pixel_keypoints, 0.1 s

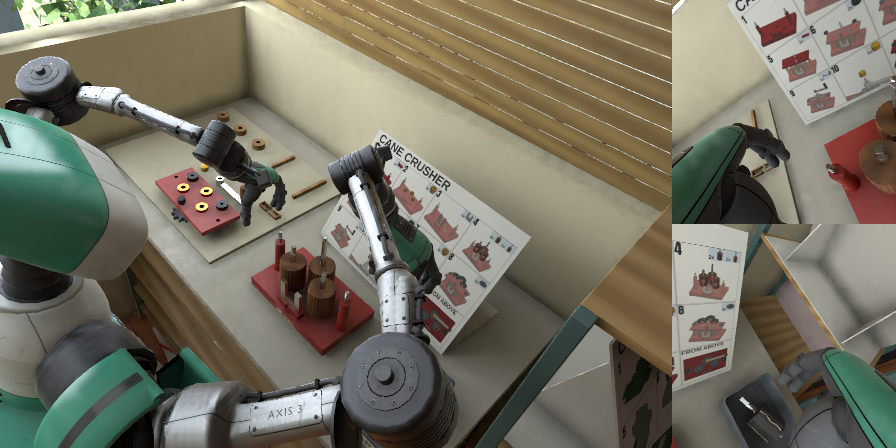R 104 89 802, -14 72 68, 93 32 -15, 68, tips 15 5 125, 24 88 126, 6 88 125, -10 40 66, -22 39 59. L -154 -26 994, -13 76 64, -63 43 -64, 69, tips 15 -5 125, 24 -88 126, 7 -89 125, -10 -40 66, -21 -39 59. Base. Camera 846, 9 -72 -68

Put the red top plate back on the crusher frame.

R549479540508544530556566540t500500500i500500500m500500500r500500499l500500500 L414395531395480524427454529t500500500i500499500m500500500r500500500l500500499 B500500500
